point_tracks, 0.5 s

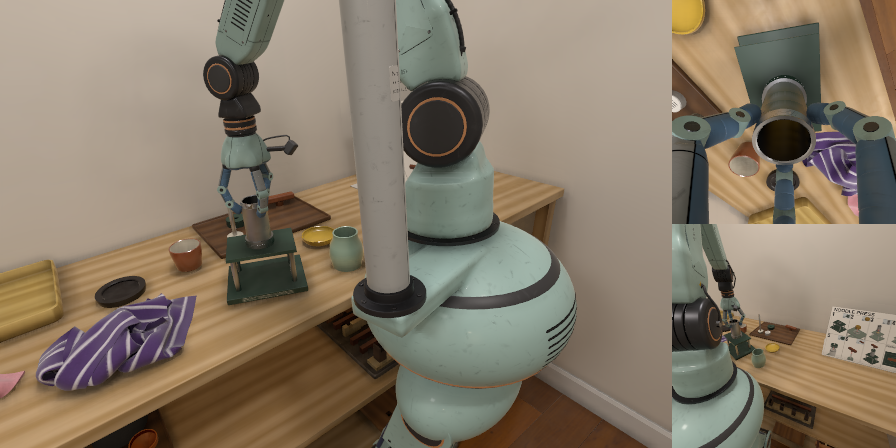R -169 -38 817, 6 89 44, -45 42 -79, 48, tips 0 -32 147, 28 16 147, -27 16 147. Base. Camera 1300, -7 -90 -44
0: (243.2, 147.4, 0.764)
1: (262.6, 198.4, 0.843)
2: (242.6, 211.1, 0.790)
3: (0.000, -0.032, 0.147)
4: (0.028, 0.016, 0.147)
5: (-0.027, 0.016, 0.147)
base: (0.000, 0.000, 0.000)

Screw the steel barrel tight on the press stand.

0: (243.2, 147.7, 0.764)
1: (265.3, 203.4, 0.820)
2: (240.4, 206.4, 0.814)
3: (0.000, -0.016, 0.141)
4: (0.006, 0.004, 0.137)
5: (-0.007, 0.004, 0.138)
